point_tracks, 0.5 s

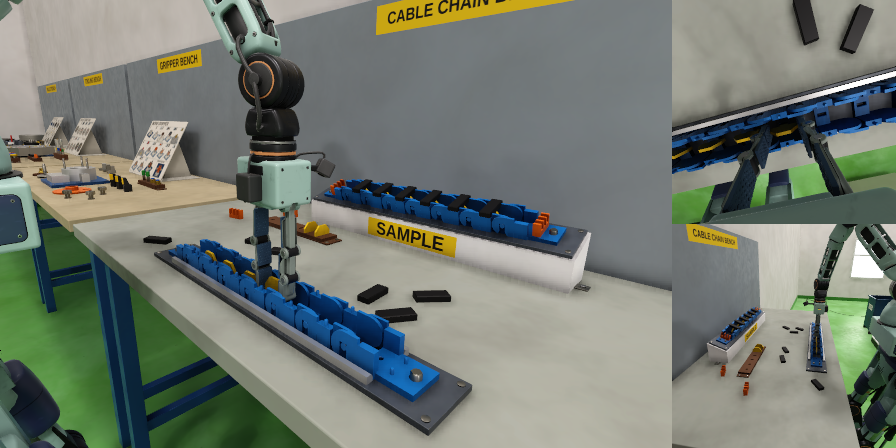R -92 85 570, -3 96 27, 71 21 -67, 45. Base. Camera 282, 2 -96 -26
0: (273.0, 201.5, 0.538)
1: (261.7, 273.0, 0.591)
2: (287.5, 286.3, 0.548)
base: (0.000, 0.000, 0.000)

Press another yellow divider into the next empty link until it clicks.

0: (273.2, 214.5, 0.543)
1: (263.7, 285.3, 0.593)
2: (285.4, 297.2, 0.556)
